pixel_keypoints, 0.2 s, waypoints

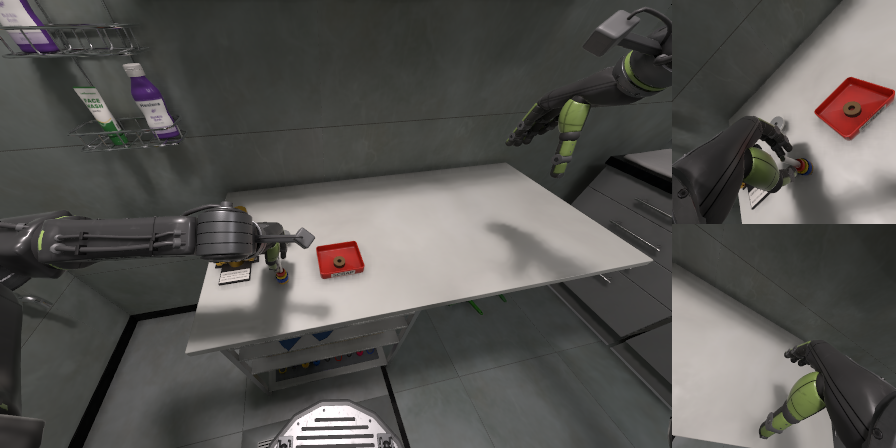R 355 -126 401, 0 73 69, -2 -69 73, 96, tips 15 -12 123, 21 106 124, 4 106 125, -13 107 122, -28 104 102. L -133 83 512, 0 72 69, 0 69 -72, 20, tips 15 -29 125, 24 -65 126, 6 -63 126, -10 -40 66, -21 -39 59. Camera 492, 0 -72 -69

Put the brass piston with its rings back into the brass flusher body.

R746276500719419500676374500 L430497503439562509443546496t500496500i500506500m500506500r500500499l500500499
